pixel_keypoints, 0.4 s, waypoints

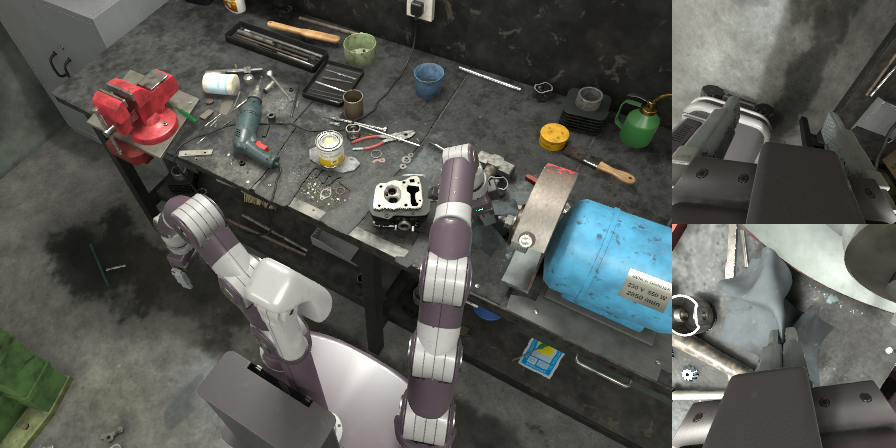R 357 -16 1301, 46 50 73, 5 81 -59, 6. L -393 127 1559, 8 58 81, 36 -77 52, 94. Camera 1763, -8 -58 -81

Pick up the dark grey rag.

R615429448633468449634477452 L347531500
